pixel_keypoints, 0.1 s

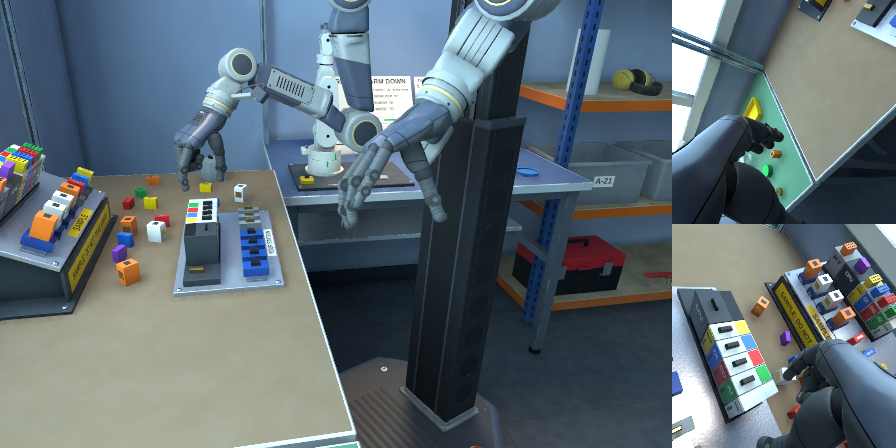R -265 -87 1003, -2 92 40, -67 29 -69, 44, tips 15 6 124, 15 86 125, 7 43 74, -10 40 66, -21 39 60. L 73 -11 626, 5 100 2, 98 -5 19, 96, tips 15 12 123, 21 -106 124, 4 -106 125, -13 -107 122, -28 -104 102. Base. Camera 1244, 3 -91 -40

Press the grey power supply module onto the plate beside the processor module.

R363338535380418538355431530t500499500m500500499r500501499l500500500 L552342500 B500500500
